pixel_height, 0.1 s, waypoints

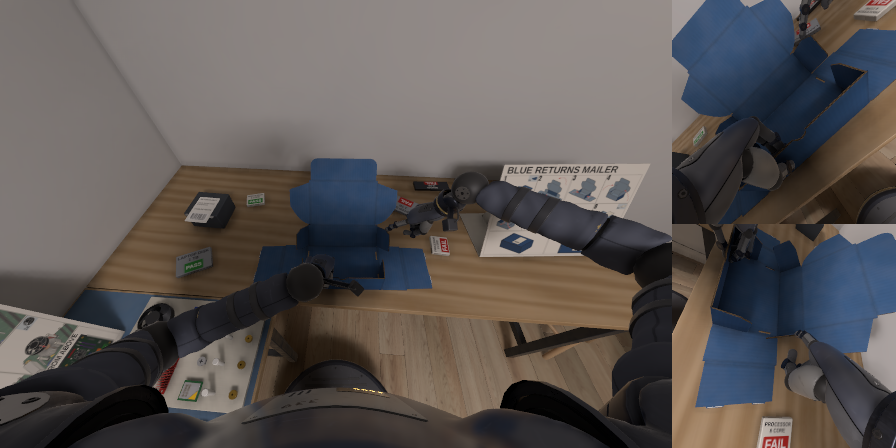R 255 566 385, 24 96 -13, -84 28 47, 0, tips 30 83 88, 27 143 97, 5 40 64, -10 38 59, -21 38 54. L -27 619 269, 0 100 -6, -19 -6 -98, 0, tips 17 -39 122, 20 -51 124, 5 -49 122, -12 -47 120, -27 -50 109. Base. Head -1 52. Camera 664, 0 79 61, 100 0 0

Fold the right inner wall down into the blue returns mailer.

R418237097500500500500t501500499i501500500m500500500r500500500l501500500 L326283034499501501500t504468483i499520490m500506497r500502499l500500500 B500500499 E503499
